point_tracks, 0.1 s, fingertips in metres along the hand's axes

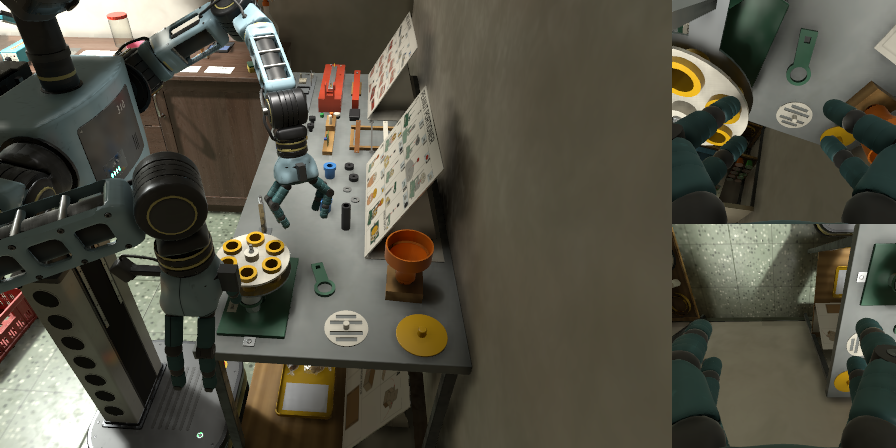R -163 141 586, 0 77 64, 6 -64 77, 112, tips 19 -66 131, 19 66 131, -19 66 131, -19 -66 131. L -70 -16 937, 10 90 43, 91 -25 32, 63, tips 19 37 122, 19 -42 127, -19 -40 126, -19 41 127. Base. Camera 1631, 0 -77 -64
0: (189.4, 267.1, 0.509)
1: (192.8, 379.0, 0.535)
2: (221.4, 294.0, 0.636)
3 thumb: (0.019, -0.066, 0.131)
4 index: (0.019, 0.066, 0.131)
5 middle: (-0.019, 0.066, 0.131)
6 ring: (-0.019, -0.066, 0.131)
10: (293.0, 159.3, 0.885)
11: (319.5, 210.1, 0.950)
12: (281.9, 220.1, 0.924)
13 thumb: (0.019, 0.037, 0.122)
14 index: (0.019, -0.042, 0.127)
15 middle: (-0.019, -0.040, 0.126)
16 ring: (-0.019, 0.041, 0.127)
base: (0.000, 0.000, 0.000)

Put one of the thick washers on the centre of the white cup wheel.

0: (189.1, 267.5, 0.508)
1: (192.4, 379.5, 0.535)
2: (221.1, 294.5, 0.636)
10: (312.3, 152.5, 0.946)
11: (327.0, 203.8, 1.005)
12: (300.7, 204.8, 1.001)
13 thumb: (0.019, 0.025, 0.110)
14 index: (0.019, -0.028, 0.112)
15 middle: (-0.019, -0.027, 0.111)
16 ring: (-0.019, 0.027, 0.111)
